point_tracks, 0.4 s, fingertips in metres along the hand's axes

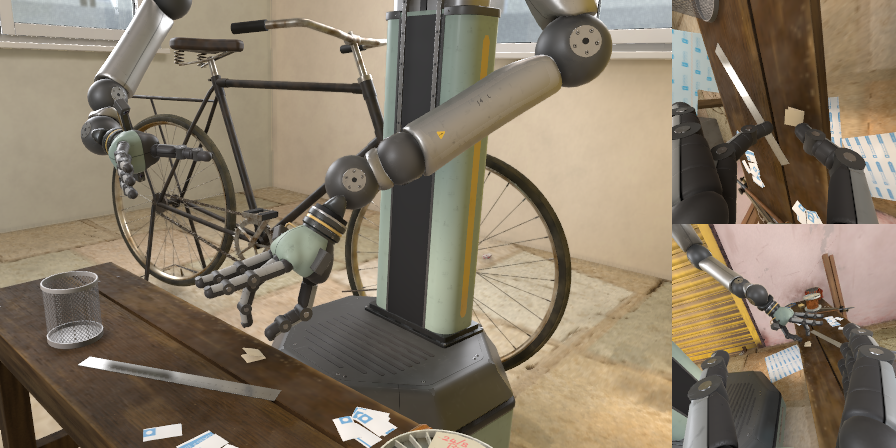R -287 -97 961, 73 33 -60, -68 34 -64, 126, tips 0 -75 145, 23 74 147, 0 74 147, -23 74 147. L -103 137 785, -54 84 -6, 69 48 53, 25, tips 0 22 145, 23 -99 132, 0 -20 147, -23 -102 130. Camera 392, 2 -96 -27
0: (130.9, 148.9, 1.033)
1: (202.5, 154.9, 1.008)
2: (127.3, 178.6, 0.913)
3 thumb: (0.000, -0.075, 0.145)
4 index: (0.023, 0.074, 0.147)
5 middle: (0.000, 0.074, 0.147)
6 ring: (-0.023, 0.074, 0.147)
10: (307.6, 248.7, 0.791)
11: (273.0, 327.3, 0.796)
12: (248.5, 314.8, 0.773)
13 thumb: (0.000, 0.022, 0.145)
14 index: (0.023, -0.099, 0.132)
15 middle: (0.000, -0.020, 0.147)
16 ring: (-0.023, -0.102, 0.130)

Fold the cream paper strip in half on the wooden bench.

0: (130.9, 148.8, 1.033)
1: (202.6, 154.9, 1.008)
2: (127.3, 178.5, 0.913)
10: (309.0, 241.0, 0.789)
11: (274.1, 319.8, 0.794)
12: (249.8, 307.2, 0.770)
14 index: (0.023, -0.103, 0.128)
15 middle: (0.000, -0.020, 0.146)
16 ring: (-0.023, -0.103, 0.128)
